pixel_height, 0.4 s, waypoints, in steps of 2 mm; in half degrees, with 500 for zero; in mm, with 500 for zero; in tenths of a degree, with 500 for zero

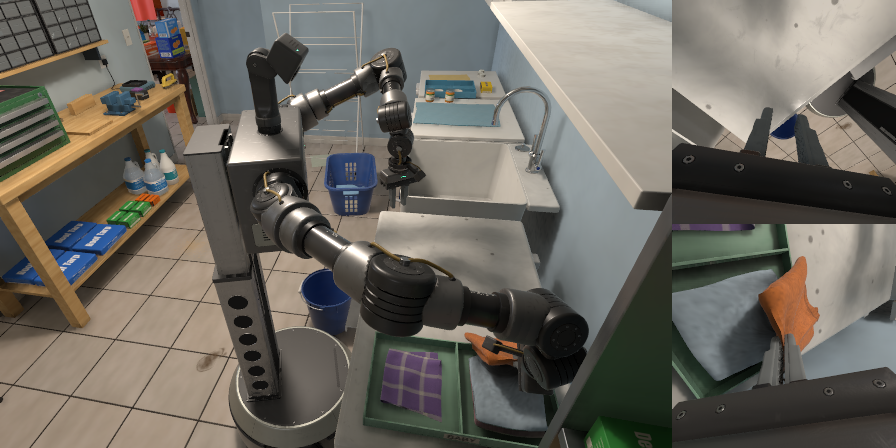R 349 726 500, 12 82 57, 13 -58 81, 4. L 169 698 1076, 1 100 0, -92 1 -39, 28. Base. Camera 1713, -3 58 81, 100 4 0

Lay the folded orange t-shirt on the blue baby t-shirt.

R519366490499500501496 L397201507 B500500500
